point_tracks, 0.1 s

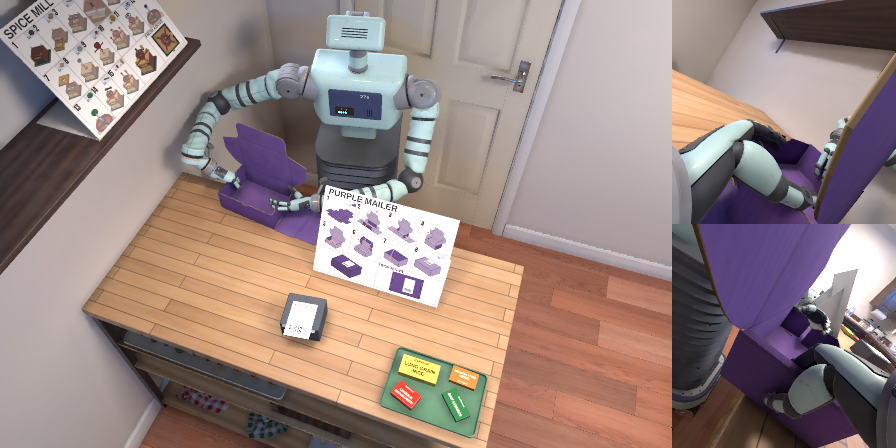R -368 -138 2048, 21 48 85, 88 30 -38, 4, tips 16 24 105, 18 41 103, 4 41 102. L -194 -102 1960, -77 -42 48, 64 -55 54, 70, tips 17 1 104, 18 -82 105, 3 -81 105. Base. Camera 2446, -3 -62 -79
0: (221.9, 166.9, 1.946)
1: (231.7, 184.5, 2.053)
2: (237.0, 186.3, 2.044)
3: (0.016, 0.024, 0.105)
4: (0.018, 0.041, 0.103)
5: (0.004, 0.041, 0.102)
10: (304.9, 207.9, 1.902)
11: (288.3, 187.3, 1.984)
12: (270.5, 200.6, 1.936)
13: (0.017, 0.001, 0.104)
14: (0.018, -0.082, 0.105)
15: (0.003, -0.081, 0.105)
base: (0.000, 0.000, 0.000)

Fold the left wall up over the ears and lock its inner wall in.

0: (221.1, 166.9, 1.946)
1: (231.3, 184.7, 2.052)
2: (235.7, 186.2, 2.045)
3: (0.013, 0.039, 0.101)
4: (0.017, 0.032, 0.099)
5: (0.005, 0.026, 0.089)
10: (305.0, 209.2, 1.908)
11: (288.7, 188.4, 1.991)
12: (270.4, 202.1, 1.940)
13: (0.003, 0.004, 0.102)
15: (0.000, -0.082, 0.105)
